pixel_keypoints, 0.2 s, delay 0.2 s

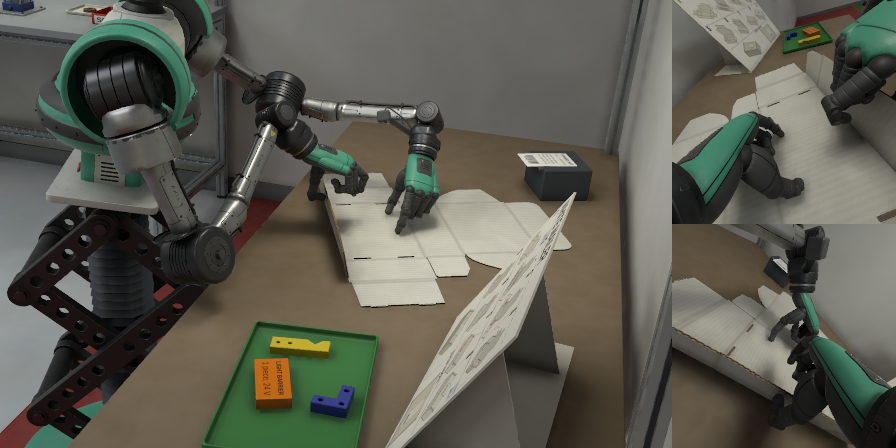R 6 -48 1667, 9 88 47, 99 -15 8, 32, tips 16 14 108, 16 78 108, 6 43 75, -10 40 66, -22 39 60. L 120 -11 1694, -40 85 35, -16 -44 88, 48, tips 17 -5 124, 16 -91 125, 6 -44 72, -10 -40 64, -21 -39 58. Base. Camera 748, 4 -90 -44

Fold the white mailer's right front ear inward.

R488360489480446489503443489t500501500i500500500m500500500r500501500l500500500 L581427504552491503558512507t498499500i499503500m500500499r500500499l500500499 B500500500
